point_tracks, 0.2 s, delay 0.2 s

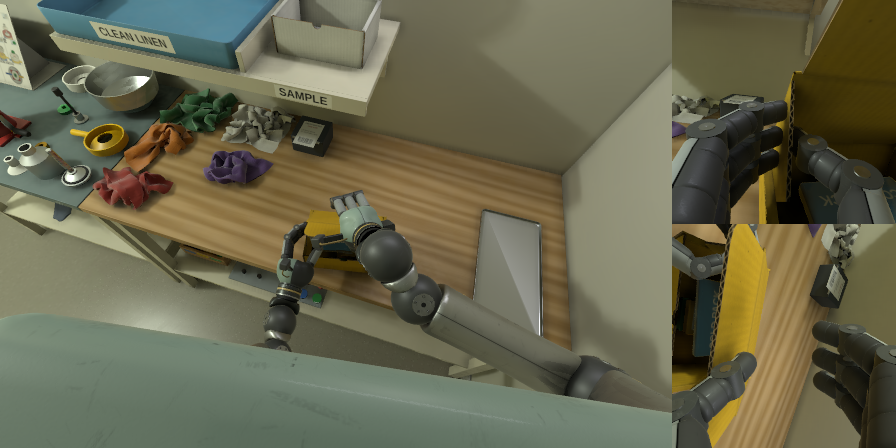R 26 -15 678, -21 -27 94, -20 -93 -31, 44, tips 0 -31 145, 23 30 146, 0 30 147, -23 31 146. L -74 19 804, 24 -90 36, 97 20 -15, 0, tips 0 8 144, 23 -5 145, 0 -7 146, -23 -9 146. Base. Head 8 59. Camera 839, 0 -52 -86
0: (362.7, 232.3, 0.565)
1: (349.3, 229.5, 0.688)
2: (343.9, 202.3, 0.669)
3: (0.000, -0.031, 0.145)
4: (0.023, 0.030, 0.146)
5: (0.000, 0.030, 0.147)
6: (-0.023, 0.031, 0.146)
10: (293.1, 274.6, 0.761)
11: (310.3, 231.0, 0.803)
12: (302.9, 229.4, 0.806)
13: (0.000, 0.008, 0.144)
14: (0.023, -0.005, 0.145)
15: (0.000, -0.007, 0.146)
16: (-0.023, -0.009, 0.146)
base: (0.000, 0.000, 0.000)
head: (0.147, 1.028)

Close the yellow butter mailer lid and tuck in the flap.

0: (360.0, 238.9, 0.586)
1: (348.8, 240.6, 0.709)
2: (342.8, 213.1, 0.695)
3: (0.000, -0.033, 0.145)
4: (0.023, 0.031, 0.147)
6: (-0.023, 0.031, 0.147)
10: (292.9, 274.3, 0.762)
11: (310.2, 230.7, 0.803)
12: (302.7, 229.1, 0.806)
13: (0.000, -0.014, 0.132)
14: (0.023, 0.016, 0.132)
15: (0.000, 0.003, 0.141)
16: (-0.023, -0.001, 0.143)
